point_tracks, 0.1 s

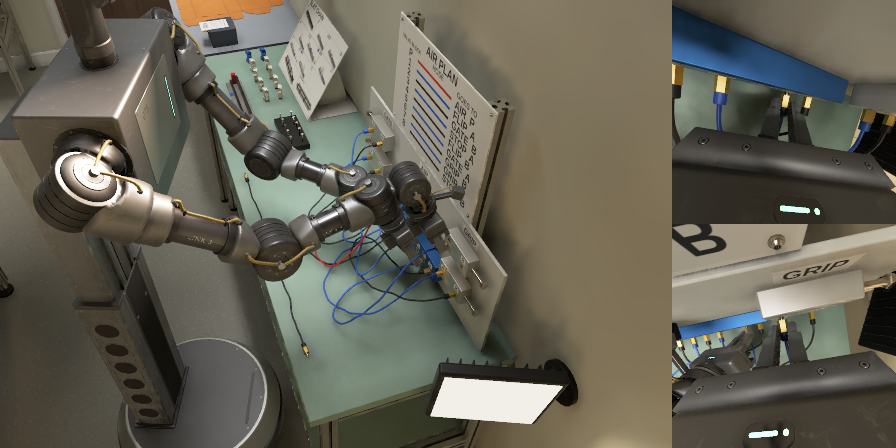R 238 48 1297, 42 63 66, 31 58 -75, 12. L 207 93 1471, 48 74 47, 30 36 -88, 12. Base. Camera 1177, 0 -70 -71
0: (422.0, 210.2, 1.218)
1: (435.3, 239.5, 1.309)
2: (441.6, 248.0, 1.285)
10: (394.0, 224.8, 1.415)
11: (416.6, 261.4, 1.457)
12: (411.4, 256.2, 1.486)
base: (0.000, 0.000, 0.000)

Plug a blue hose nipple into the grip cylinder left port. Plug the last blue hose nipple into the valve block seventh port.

0: (426.7, 209.6, 1.221)
1: (441.8, 239.9, 1.307)
2: (445.8, 245.2, 1.292)
10: (398.5, 223.9, 1.420)
11: (420.8, 259.0, 1.466)
12: (417.4, 255.8, 1.484)
